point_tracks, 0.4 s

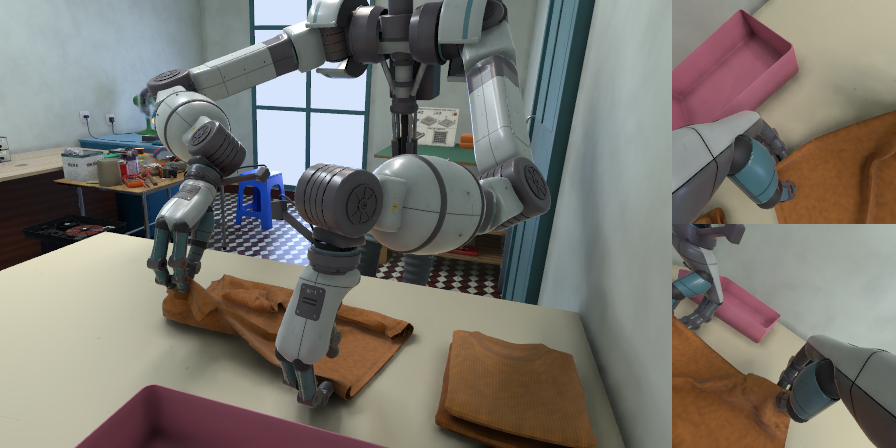R -256 92 747, -9 99 12, -28 9 -96, 0, tips 22 50 151, 30 70 154, 6 70 153. L -19 201 633, 20 69 70, 40 -70 59, 34, tips 21 -31 153, 30 -85 155, 5 -85 155. Base. Camera 1245, 3 -95 -31
0: (186.4, 206.9, 0.733)
1: (186.1, 276.6, 0.757)
2: (178.9, 279.1, 0.738)
3: (0.022, 0.050, 0.151)
4: (0.030, 0.070, 0.154)
5: (0.006, 0.070, 0.153)
10: (300.7, 318.4, 0.549)
11: (329.5, 347.8, 0.648)
12: (313.7, 381.3, 0.617)
13: (0.021, -0.031, 0.153)
14: (0.030, -0.085, 0.155)
15: (0.005, -0.085, 0.155)
base: (0.000, 0.000, 0.000)

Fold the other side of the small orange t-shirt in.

3: (0.023, 0.059, 0.148)
4: (0.029, 0.063, 0.151)
5: (0.006, 0.068, 0.152)
10: (310.4, 322.0, 0.542)
11: (338.1, 351.2, 0.641)
12: (322.4, 385.5, 0.609)
13: (0.022, -0.031, 0.153)
14: (0.030, -0.086, 0.155)
15: (0.006, -0.085, 0.154)
